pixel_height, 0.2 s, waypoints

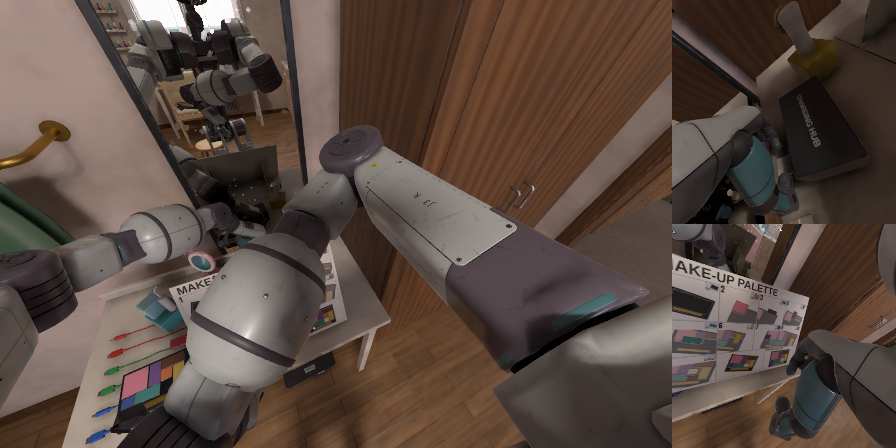R -137 543 108, -1 100 1, 38 -1 93, 24, tips 24 27 133, 25 89 135, 9 54 92. L -343 748 612, -18 98 5, -86 -13 -49, 25, tips 24 -27 133, 25 -90 135, 9 -54 93. Base. Camera 760, 0 70 71, 100 0 0

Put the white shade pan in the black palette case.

R268376217500500500501t500500500i500499500m500500500 L255249004500500500499t500500500i500500500m500500500 B500500500
